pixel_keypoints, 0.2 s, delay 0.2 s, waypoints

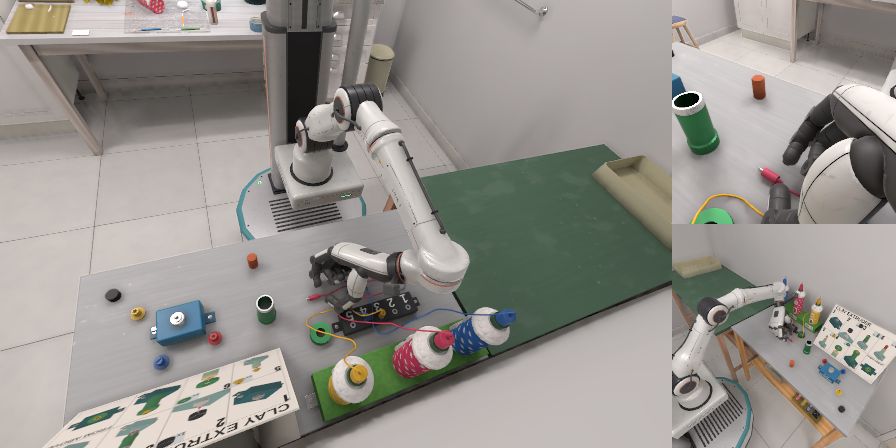R -34 167 714, -55 71 44, -59 -70 40, 12, tips 24 43 155, 25 91 156, 9 62 105, -14 58 93, -30 55 85. Base. Camera 698, 13 -57 -81

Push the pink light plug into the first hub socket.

R504561518482619514472600517t500500500i500500500m500501500r500500500l500500500 B500500500
